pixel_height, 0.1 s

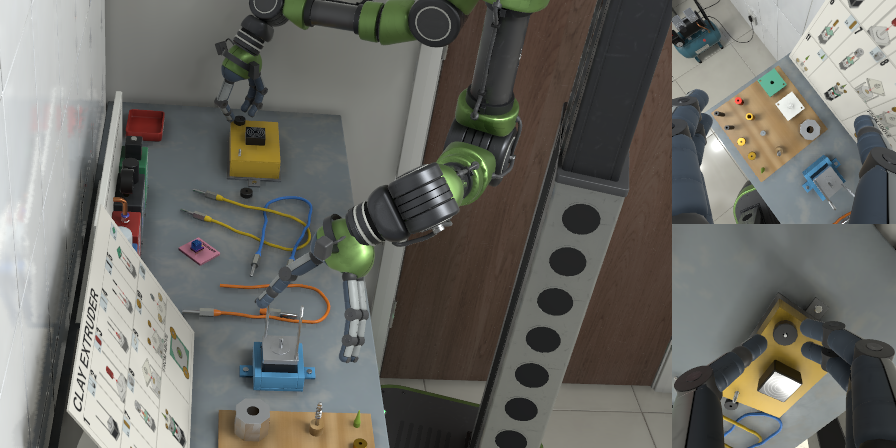R -60 1202 1943, 2 100 3, 72 -4 70, 30, tips 0 -24 145, 12 23 147, -12 23 146. L 78 996 1087, -34 83 -44, -79 0 61, 126, tips 0 75 145, 12 -74 147, -12 -74 147. Base. Camera 1281, 7 60 80, 99 -12 0

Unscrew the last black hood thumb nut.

R239116065500501500501t500500500i500500500m500500500 L307323285500500500500 B500500500
